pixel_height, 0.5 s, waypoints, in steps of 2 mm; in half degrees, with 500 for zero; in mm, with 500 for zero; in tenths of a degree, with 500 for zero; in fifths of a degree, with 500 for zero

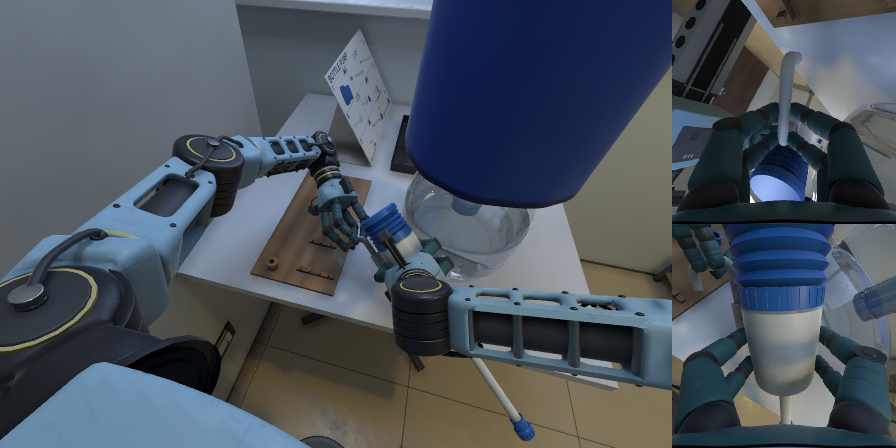R 136 461 315, 18 64 74, 81 -52 25, 63, tips 18 -41 131, 19 39 131, -19 38 131, -19 -39 131. L 35 490 392, 35 40 -85, 72 46 52, 4, tips 19 11 129, 19 -10 130, -19 -11 130, -19 9 130. Base. Head 35 48. Camera 1311, 0 74 67, 100 0 0

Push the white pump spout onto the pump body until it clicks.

R408262426501499501485t501536490i500448478m500448478r500552478 L355245408500500500496t499472482i500541466m500543464r500460466 B500500500
